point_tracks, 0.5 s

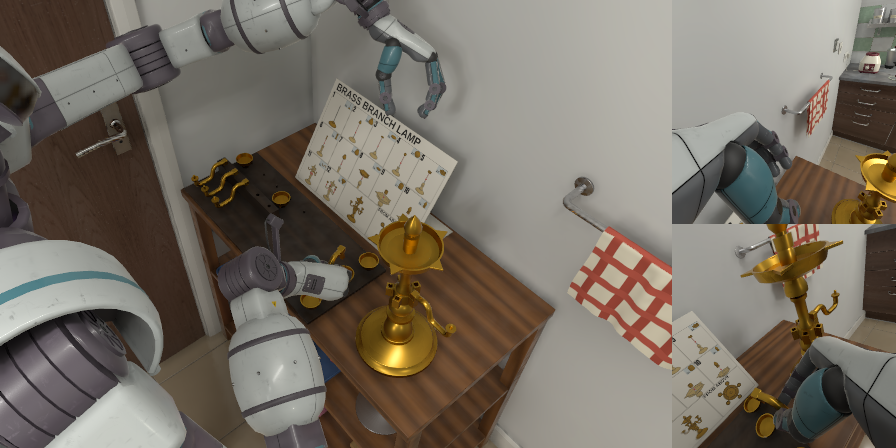R -13 91 1194, 8 -9 99, 93 36 -4, 0, tips 20 46 153, 24 72 155, 9 55 79. L 137 -227 1119, -3 93 36, -100 -5 4, 42, tips 22 -27 153, 34 -90 155, 9 -89 154. Base. Camera 1117, 0 -67 -74
0: (323.1, 277.8, 1.075)
1: (324.1, 265.5, 1.194)
2: (333.1, 269.0, 1.194)
3: (0.020, 0.046, 0.153)
4: (0.024, 0.072, 0.155)
5: (0.009, 0.055, 0.079)
10: (411.0, 40.3, 1.075)
11: (390.0, 104.7, 1.120)
12: (422.4, 105.9, 1.118)
13: (0.022, -0.027, 0.153)
14: (0.034, -0.090, 0.155)
15: (0.009, -0.089, 0.154)
base: (0.000, 0.000, 0.000)

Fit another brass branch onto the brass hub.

0: (368.1, 306.1, 0.983)
1: (360.0, 290.4, 1.102)
2: (370.3, 293.7, 1.102)
3: (0.025, 0.065, 0.146)
4: (0.027, 0.053, 0.147)
5: (0.009, 0.055, 0.078)
10: (410.9, 40.0, 1.075)
11: (390.0, 104.4, 1.119)
12: (422.3, 105.6, 1.117)
13: (0.022, -0.026, 0.153)
14: (0.034, -0.090, 0.154)
15: (0.009, -0.090, 0.154)
